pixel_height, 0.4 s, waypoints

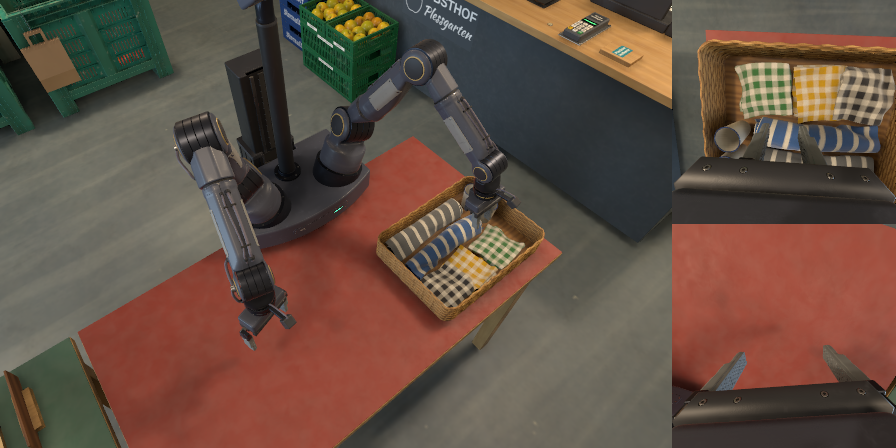R -177 1023 445, 0 100 0, -56 0 -83, 110. L 422 1059 791, 15 99 -4, -80 10 -60, 40. Base. Camera 1216, -1 80 59, 100 1 0

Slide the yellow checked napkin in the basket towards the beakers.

R267325193 L491244084512500507500
